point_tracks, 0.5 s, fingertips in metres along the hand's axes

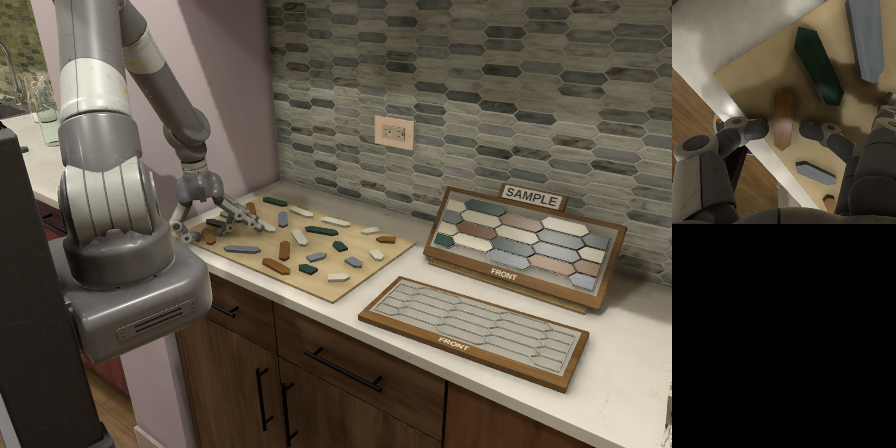R -315 33 1375, 8 89 44, 93 -22 28, 37, tips 0 -31 158, 30 123 159, 0 29 160, -30 123 159. Base. Camera 620, -3 -90 -43
0: (199.2, 191.8, 1.321)
1: (196.9, 238.7, 1.367)
2: (219.7, 233.5, 1.382)
3 thumb: (0.000, -0.031, 0.158)
4 index: (0.030, 0.123, 0.159)
5 middle: (0.000, 0.029, 0.160)
6 ring: (-0.030, 0.123, 0.159)
base: (0.000, 0.000, 0.000)

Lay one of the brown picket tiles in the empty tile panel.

0: (198.9, 190.4, 1.319)
1: (199.8, 236.8, 1.367)
2: (216.6, 232.9, 1.378)
3 thumb: (0.000, -0.025, 0.158)
4 index: (0.030, 0.125, 0.157)
5 middle: (0.000, 0.020, 0.160)
6 ring: (-0.030, 0.126, 0.156)
